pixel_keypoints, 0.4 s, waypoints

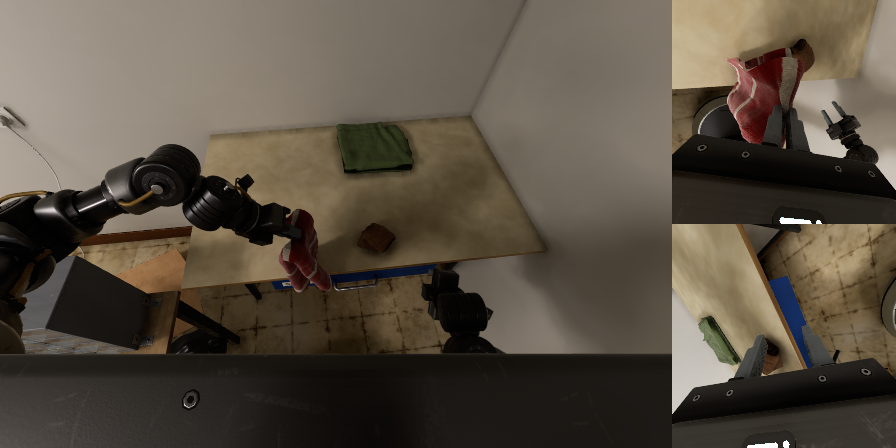R 257 158 740, 8 -6 100, -11 99 6, 50. L -98 22 641, 54 28 79, 84 -19 -51, 8. Base. Head 0 58. Camera 1626, 0 -53 -85

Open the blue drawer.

R573632583559587567560619572 L417490500460511502453514497 B500500500 E500500
